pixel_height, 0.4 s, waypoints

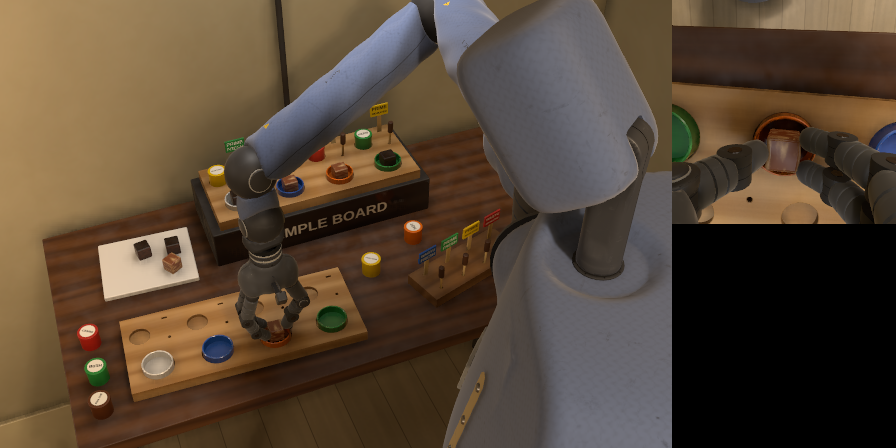R -164 1238 1112, 0 100 0, -95 0 -32, 24, tips 0 -25 178, 15 22 179, -15 22 179. Base. Camera 1298, -2 66 75, 100 4 0

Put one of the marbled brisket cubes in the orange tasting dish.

R273322061500501500515t500494499i500508499m500509499 B500500500
